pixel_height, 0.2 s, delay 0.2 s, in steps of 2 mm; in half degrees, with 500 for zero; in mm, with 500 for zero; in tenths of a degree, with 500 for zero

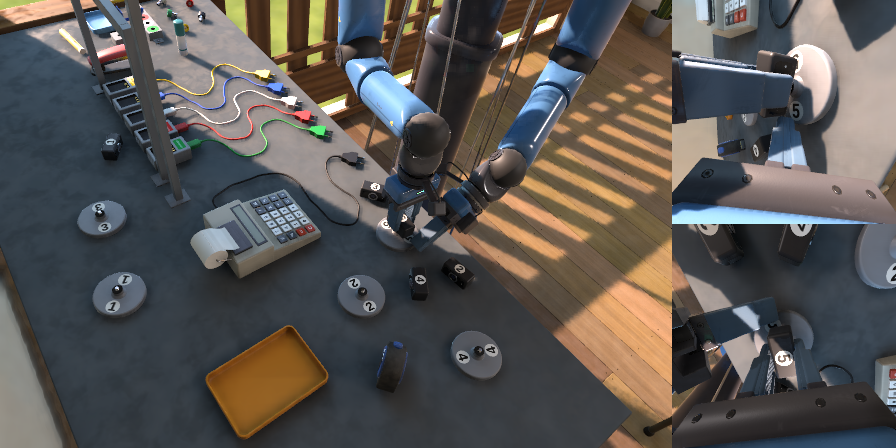R 200 757 630, 0 100 0, -86 0 -51, 28. L 238 782 593, -69 59 -42, 50 81 31, 0. Base. Camera 1678, 7 78 63, 100 -9 0

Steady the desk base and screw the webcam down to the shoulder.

R400219461500497500528 L417245443501500497501 B500500500
